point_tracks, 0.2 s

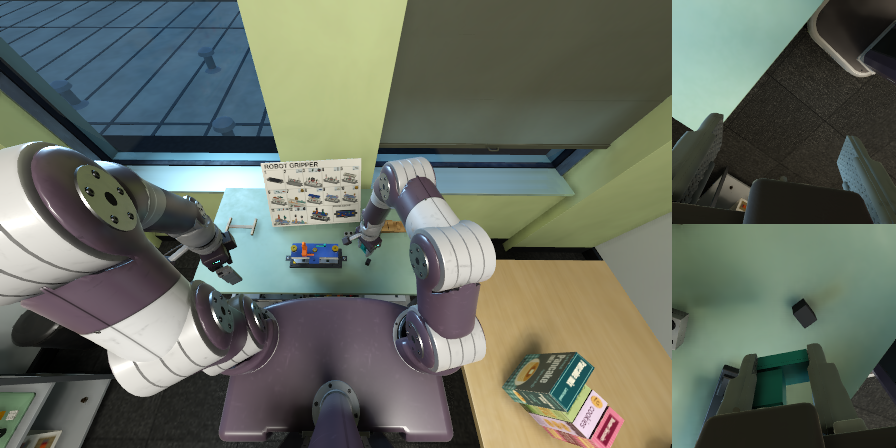R 116 99 890, 0 53 85, 55 71 -44, 37. L -286 106 603, 0 54 84, 49 74 -46, 94. Base. Head 0 58. Camera 915, 0 -53 -85
0: (368.0, 233.0, 0.788)
1: (359.9, 242.5, 0.902)
2: (368.7, 253.5, 0.877)
10: (207.7, 241.5, 0.502)
11: (235.0, 280.3, 0.577)
12: (223.4, 245.7, 0.630)
base: (0.000, 0.000, 0.000)
head: (0.001, 1.007)

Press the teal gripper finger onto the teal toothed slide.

0: (361.6, 230.8, 0.781)
1: (353.3, 243.2, 0.889)
2: (363.8, 249.0, 0.876)
